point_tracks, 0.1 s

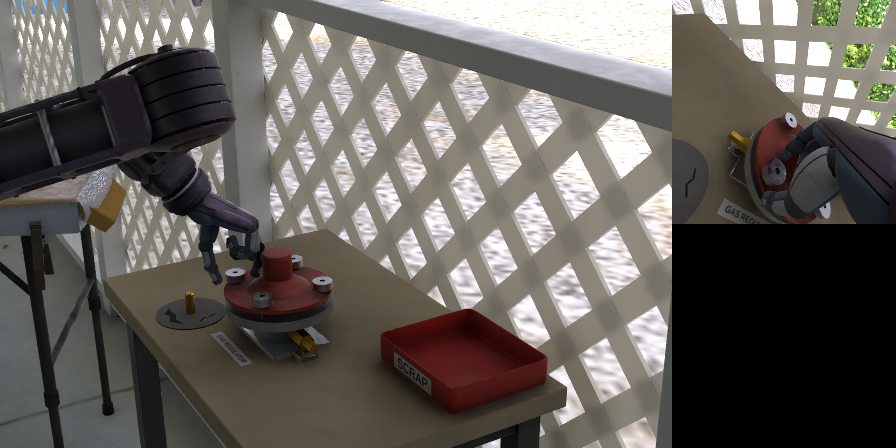R -129 63 1301, 7 96 26, 94 -15 31, 23, tips 11 15 104, 14 65 105, 5 36 59, -8 34 51, -18 34 46. Base. Camera 613, -3 -93 -36
0: (225.4, 181.3, 1.270)
1: (218.6, 274.5, 1.294)
2: (250.8, 268.9, 1.307)
3: (0.011, 0.015, 0.104)
4: (0.014, 0.065, 0.105)
5: (0.005, 0.036, 0.059)
6: (-0.008, 0.034, 0.051)
7: (-0.018, 0.034, 0.046)
base: (0.000, 0.000, 0.000)

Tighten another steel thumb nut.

0: (225.3, 181.1, 1.272)
1: (219.2, 274.1, 1.297)
2: (249.9, 268.8, 1.309)
3: (0.012, 0.016, 0.105)
4: (0.013, 0.062, 0.105)
5: (0.005, 0.036, 0.062)
6: (-0.008, 0.034, 0.053)
7: (-0.018, 0.034, 0.048)
